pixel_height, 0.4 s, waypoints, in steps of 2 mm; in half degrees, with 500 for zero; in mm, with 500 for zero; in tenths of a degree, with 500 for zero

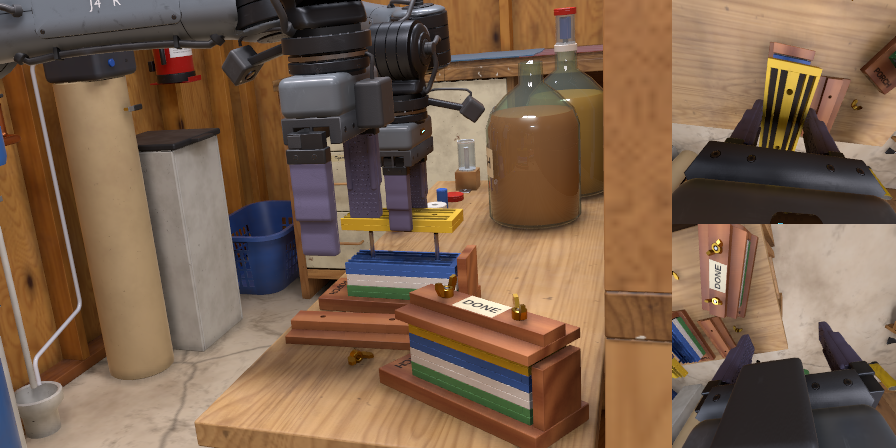R -10 169 609, 0 100 0, -37 0 -93, 94. L 69 264 955, -1 100 0, -40 0 -92, 55. Base. Camera 1111, -3 27 96, 99 10 0

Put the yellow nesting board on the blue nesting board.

R343220471 L409217421500500500490 B500500500
